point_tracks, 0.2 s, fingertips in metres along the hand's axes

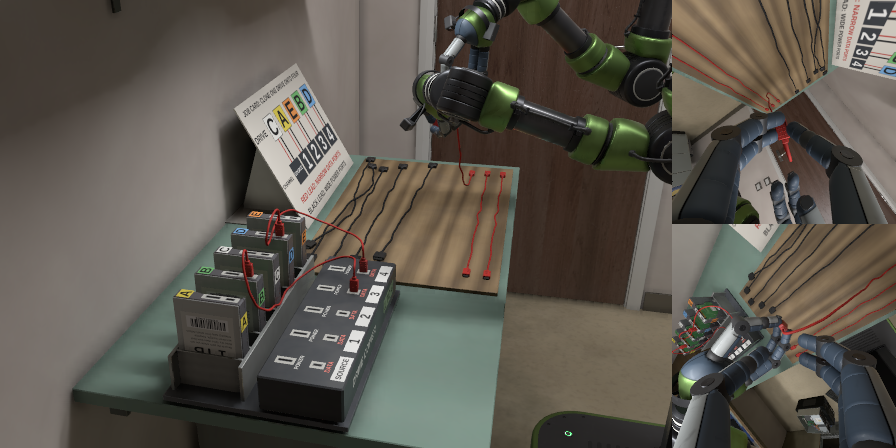R 229 -263 1409, -32 92 23, 71 7 70, 32, tips 0 -25 146, 12 24 147, -12 24 146. L 193 -198 1422, 14 27 95, -64 -71 30, 5, tips 0 11 145, 12 -8 146, -12 -13 147. Base. Camera 690, -2 -90 -43
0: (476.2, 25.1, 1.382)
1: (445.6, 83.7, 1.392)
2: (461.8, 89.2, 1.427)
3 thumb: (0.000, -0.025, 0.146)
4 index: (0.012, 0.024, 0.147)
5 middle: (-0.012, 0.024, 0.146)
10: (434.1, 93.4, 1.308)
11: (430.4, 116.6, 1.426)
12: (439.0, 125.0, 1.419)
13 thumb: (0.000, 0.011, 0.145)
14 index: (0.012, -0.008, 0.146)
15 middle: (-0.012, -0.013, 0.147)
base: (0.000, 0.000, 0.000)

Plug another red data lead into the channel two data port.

0: (474.3, 31.7, 1.386)
1: (443.4, 89.9, 1.395)
2: (459.7, 95.3, 1.431)
5 middle: (-0.012, 0.024, 0.147)
10: (433.8, 93.1, 1.309)
11: (430.9, 117.1, 1.426)
12: (437.9, 123.9, 1.420)
13 thumb: (0.000, 0.007, 0.143)
15 middle: (-0.012, -0.004, 0.144)
